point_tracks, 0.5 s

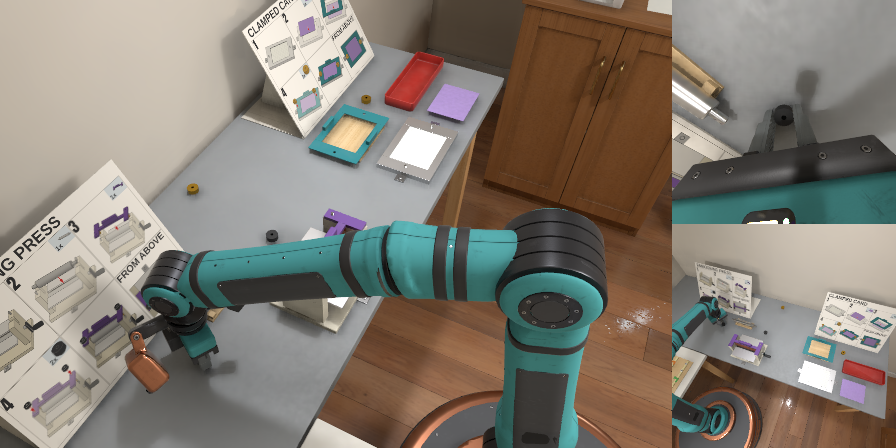R -246 241 1096, 1 67 75, 54 62 -57, 25. Camera 1795, -1 -67 -75
0: (187.4, 319.1, 1.007)
1: (195.1, 345.9, 1.109)
2: (205.3, 364.4, 1.084)

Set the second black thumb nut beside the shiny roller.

0: (188.4, 319.7, 1.010)
1: (198.7, 351.4, 1.105)
2: (203.2, 359.7, 1.094)
